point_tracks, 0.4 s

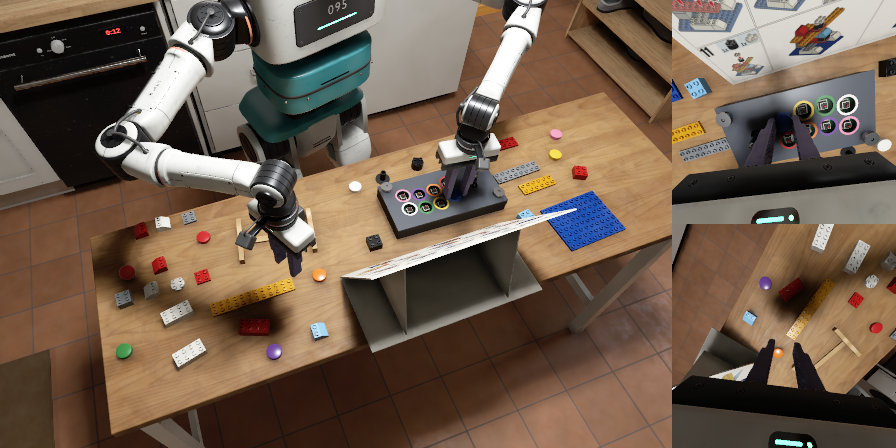R -97 79 1020, 1 56 83, -72 -58 39, 34. L 292 -81 1234, 0 56 83, -97 19 -12, 31. Base. Camera 1046, -1 -55 -83
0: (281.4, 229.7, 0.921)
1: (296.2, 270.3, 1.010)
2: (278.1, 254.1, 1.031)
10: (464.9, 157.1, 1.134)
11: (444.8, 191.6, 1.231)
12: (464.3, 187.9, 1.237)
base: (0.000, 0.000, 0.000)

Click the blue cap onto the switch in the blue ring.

0: (281.4, 229.8, 0.921)
1: (296.3, 270.3, 1.010)
2: (278.1, 254.1, 1.031)
10: (463.9, 160.2, 1.142)
11: (449.9, 193.1, 1.241)
12: (457.6, 191.6, 1.243)
